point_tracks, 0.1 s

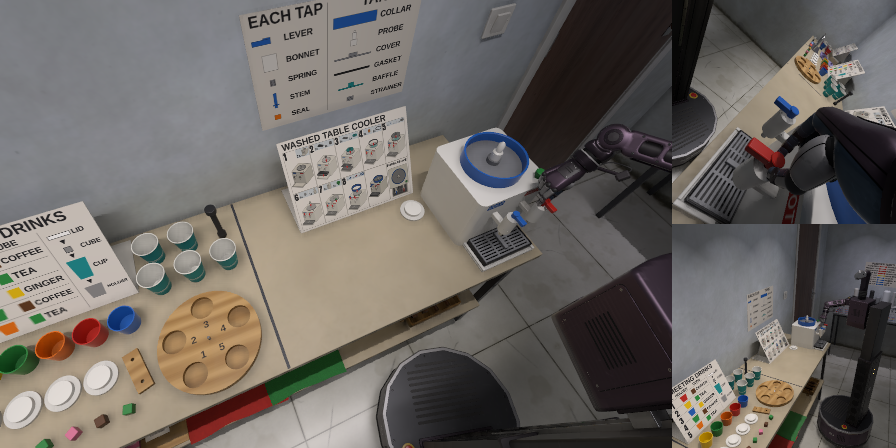R 568 -66 952, -4 55 84, -93 30 -24, 6, tips 13 26 104, 13 51 105, 6 37 55, -8 36 48, -18 34 44. Base. Camera 988, 2 -53 -85
0: (571.6, 168.7, 0.851)
1: (548.6, 197.3, 0.955)
2: (541.2, 199.9, 0.949)
3: (0.013, 0.026, 0.104)
4: (0.013, 0.051, 0.105)
5: (0.006, 0.037, 0.055)
6: (-0.008, 0.036, 0.048)
7: (-0.018, 0.034, 0.044)
base: (0.000, 0.000, 0.000)

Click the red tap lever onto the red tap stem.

0: (570.5, 169.8, 0.854)
1: (546.8, 198.4, 0.957)
2: (541.1, 200.5, 0.952)
3: (0.013, 0.032, 0.102)
4: (0.014, 0.044, 0.103)
